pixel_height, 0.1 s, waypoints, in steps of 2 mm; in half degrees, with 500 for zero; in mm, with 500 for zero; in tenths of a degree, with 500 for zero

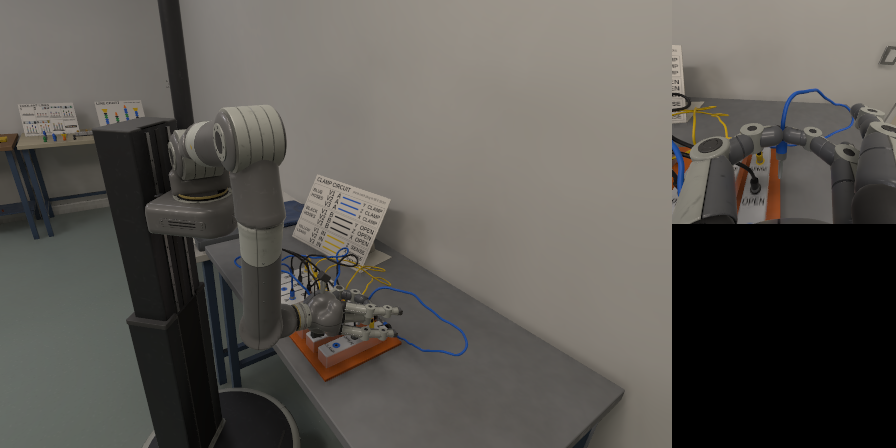R 94 563 786, 85 13 51, 52 -2 -86, 0, tips 0 -13 158, 30 95 176, 0 8 161, -30 95 176. Base. Camera 1619, 1 41 91, 100 -3 0

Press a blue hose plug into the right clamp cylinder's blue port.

R343317509504490495500t500517489m500474481r500500500 B500500500
